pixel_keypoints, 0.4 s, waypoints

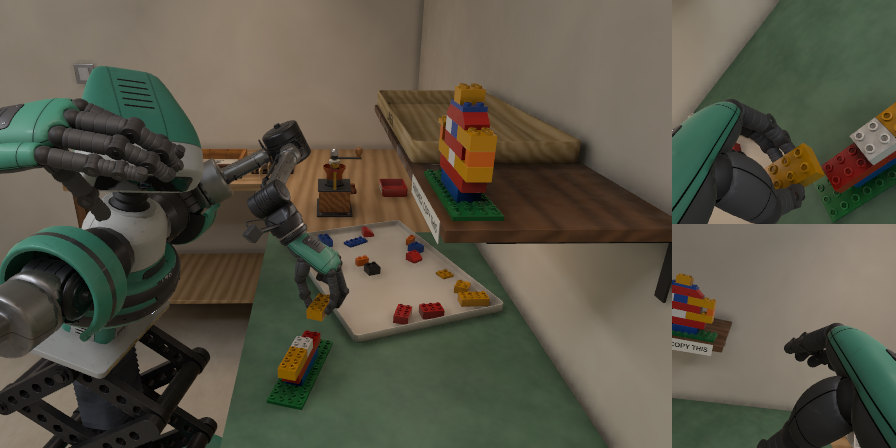R -195 -39 494, 64 54 55, 77 -43 -48, 96, tips 15 -12 123, 21 106 124, 4 106 125, -13 107 122, -28 104 102. L -32 153 987, 0 92 38, -94 -13 32, 25, tips 15 -27 124, 23 -68 125, 6 -68 125, -11 -43 56, -22 -42 51. Base. Camera 621, 1 -92 -39

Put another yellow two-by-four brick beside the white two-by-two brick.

R175313500i500500500m500500500r500500500 L473548464466633462481637469t504467486i498518494m499517493r500500500l501501500 B500500500
